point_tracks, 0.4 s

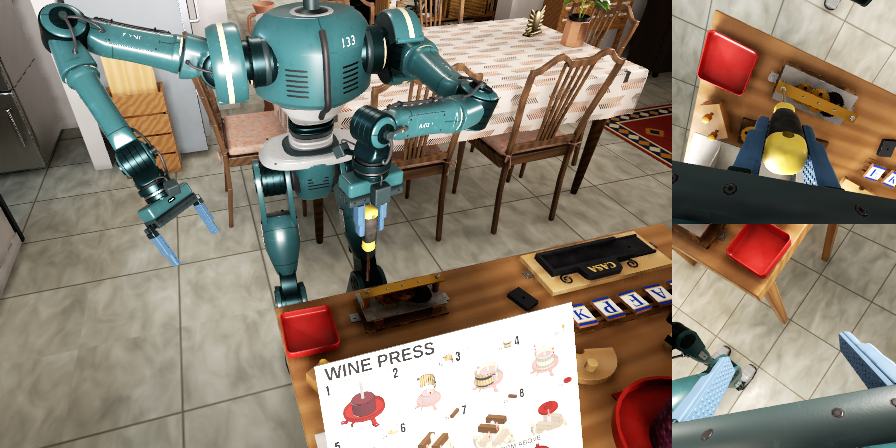R -305 42 993, 46 83 33, -48 54 -69, 110. L 66 4 902, 2 80 60, 90 -28 34, 32. Base. Camera 816, -1 -79 -61
0: (160.8, 195.4, 0.953)
1: (213.3, 226.0, 1.038)
2: (171.4, 260.6, 0.948)
10: (370.3, 171.8, 0.829)
11: (380.1, 221.2, 0.911)
12: (356.9, 228.7, 0.893)
base: (0.000, 0.000, 0.000)

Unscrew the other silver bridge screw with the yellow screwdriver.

0: (160.7, 195.4, 0.954)
1: (213.3, 226.1, 1.038)
2: (171.4, 260.7, 0.948)
10: (370.2, 175.5, 0.832)
11: (373.0, 226.6, 0.908)
12: (364.0, 229.5, 0.901)
